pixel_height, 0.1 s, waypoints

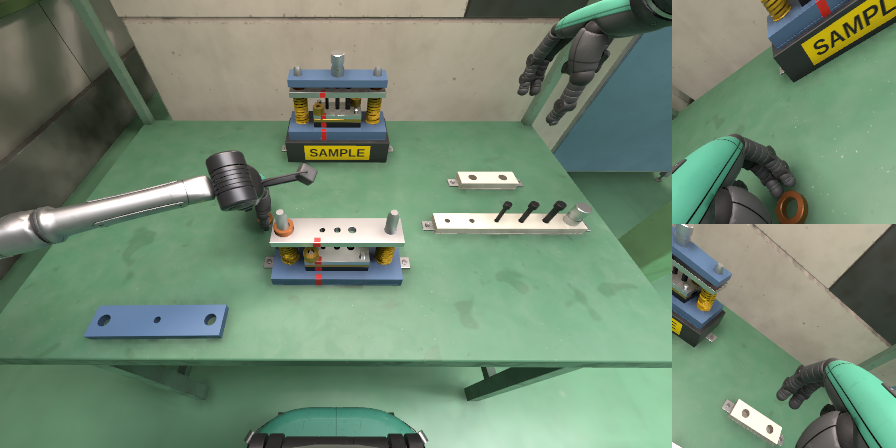R 293 202 385, 0 100 0, 2 0 100, 63, tips 15 8 125, 24 86 126, 6 86 125, -10 40 66, -22 39 59. L -149 450 377, 0 100 0, 26 0 -97, 34, tips 15 -22 124, 24 -73 126, 6 -70 125, -10 -40 66, -22 -39 59. Base. Head 0 44. Camera 465, 0 78 62, 100 0 0

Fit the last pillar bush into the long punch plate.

R542098263500500500501t500499500i500501500m500500500r500501498l500500499 L264216013500501500488t500495500i500508499m500507500r500499499l500500500 B500500500 E499500
